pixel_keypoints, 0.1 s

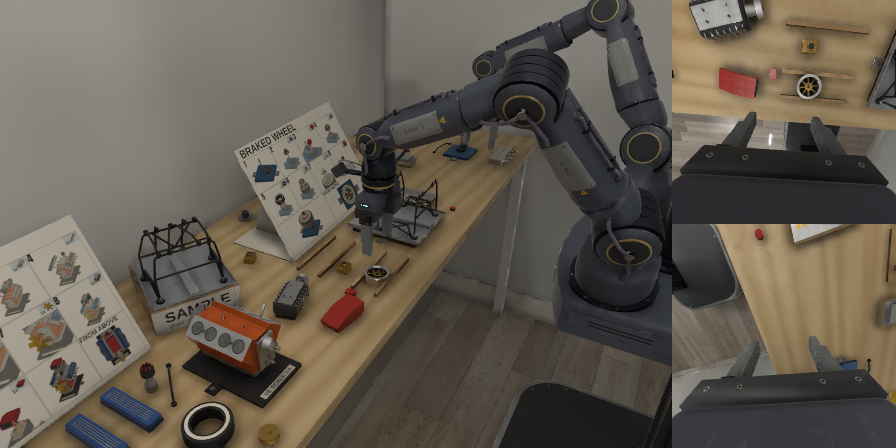R 419 -240 1604, 2 87 50, -74 -32 59, 70. L 87 32 1148, 3 86 50, 52 -44 73, 78. Base. Camera 751, -3 -87 -50

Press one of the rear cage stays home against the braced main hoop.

R645317500 L541445500 B500500500
